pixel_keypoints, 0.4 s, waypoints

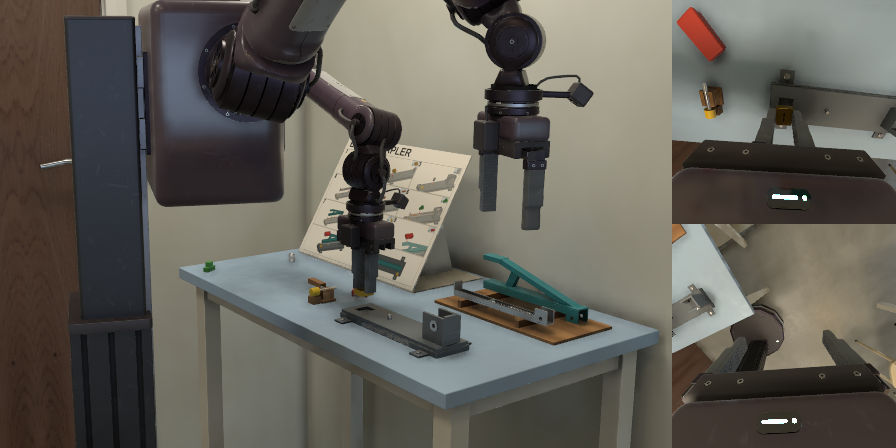R 216 -17 1131, 0 98 21, 26 20 -94, 110. L 52 109 1633, -1 98 21, 60 17 -78, 23. Base. Camera 506, 0 -98 -21

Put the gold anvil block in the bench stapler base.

R673335500648464500694493500 L529509501532607506525603495 B500500500
